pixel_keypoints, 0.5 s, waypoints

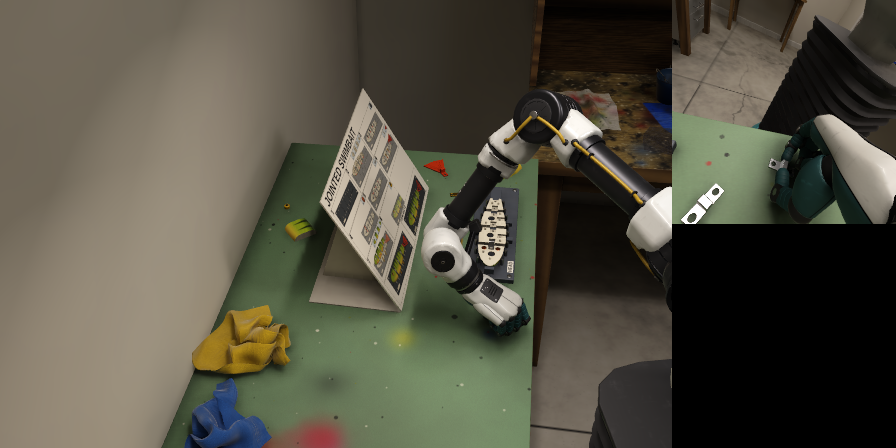R 332 198 1678, 21 67 72, 85 25 -47, 2, tips 18 34 106, 19 57 108, 7 44 70, -10 40 62, -21 40 57. Base. Camera 1226, -5 -78 -63

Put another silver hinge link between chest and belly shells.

R665571485665626485672630486t500503499i501496498m500500497r500501498l500501498 B500500500
